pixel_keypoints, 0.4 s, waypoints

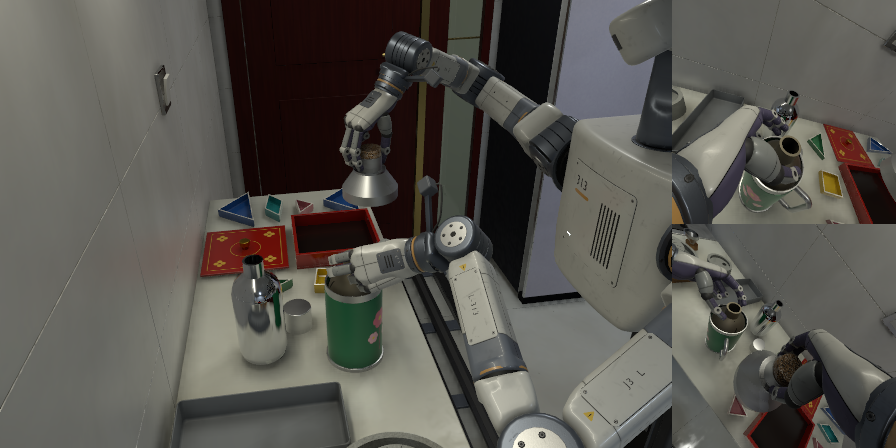R 67 -128 1106, 4 88 48, -86 27 -43, 42, tips 15 17 124, 24 74 125, 6 74 125, -10 43 56, -22 42 51. L 33 64 982, -32 12 94, 91 -23 34, 60, tips 15 -10 125, 24 -84 125, 6 -85 125, -10 -41 66, -22 -39 60. Base. Camera 750, -4 -88 -48

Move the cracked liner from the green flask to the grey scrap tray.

R532317500541400497522408503t502528493i498486497m500486496r499500501l501499501 L543545505532545502500559507t500495500i500504500m500504500r500501500l501500500 B500500500
